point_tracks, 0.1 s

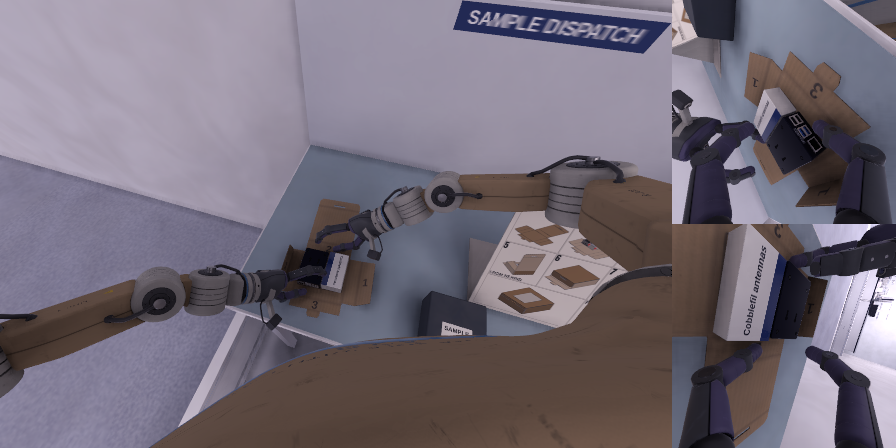R -18 52 668, -77 38 51, -64 -38 -67, 50, tips 0 -34 146, 0 33 147. L -60 141 620, 70 10 70, -59 63 50, 68, tips 0 42 145, 0 -43 147. Base. Head -18 57. Camera 643, 0 -54 -84
0: (366.8, 225.5, 0.606)
1: (336.8, 247.5, 0.691)
2: (318.8, 238.5, 0.644)
3: (0.000, -0.034, 0.146)
4: (0.000, 0.033, 0.147)
10: (265.3, 285.6, 0.535)
11: (300.4, 291.3, 0.642)
12: (320.4, 272.2, 0.597)
13: (0.000, 0.042, 0.145)
14: (0.000, -0.043, 0.147)
base: (0.000, 0.000, 0.000)
head: (-0.313, 0.996)

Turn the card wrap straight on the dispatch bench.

0: (366.7, 225.2, 0.607)
1: (336.8, 247.2, 0.692)
2: (318.9, 238.2, 0.645)
3: (0.000, -0.033, 0.146)
10: (265.1, 286.8, 0.539)
11: (298.4, 293.8, 0.650)
12: (321.9, 271.6, 0.597)
13: (0.000, 0.058, 0.146)
head: (-0.310, 0.995)
